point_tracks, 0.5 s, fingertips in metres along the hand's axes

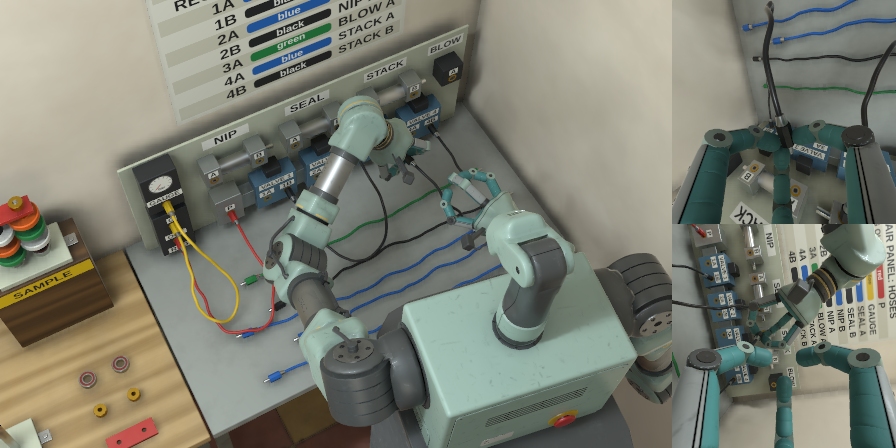R 218 -82 1752, -70 -61 37, 45 -78 -44, 30, tips 0 -23 132, 20 11 133, -20 12 132. L 142 -138 1856, 41 18 90, -47 88 4, 9, tips 0 18 132, 8 -8 130, -6 -7 130. Base. Camera 1761, -1 -51 -86
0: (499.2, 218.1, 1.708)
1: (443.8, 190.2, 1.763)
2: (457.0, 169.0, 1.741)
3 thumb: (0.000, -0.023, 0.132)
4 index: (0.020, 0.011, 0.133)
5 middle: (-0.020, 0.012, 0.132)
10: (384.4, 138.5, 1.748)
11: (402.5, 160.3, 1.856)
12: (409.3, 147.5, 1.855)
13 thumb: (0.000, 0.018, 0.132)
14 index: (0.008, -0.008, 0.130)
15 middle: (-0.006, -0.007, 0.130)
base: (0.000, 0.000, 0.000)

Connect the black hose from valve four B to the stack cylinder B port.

0: (471.1, 215.8, 1.762)
1: (422.1, 185.5, 1.824)
2: (434.7, 165.9, 1.798)
5 middle: (-0.020, 0.012, 0.133)
10: (384.4, 138.5, 1.748)
11: (403.6, 158.3, 1.856)
12: (408.3, 149.4, 1.855)
13 thumb: (0.000, 0.008, 0.127)
14 index: (0.001, 0.000, 0.123)
15 middle: (0.000, 0.003, 0.123)
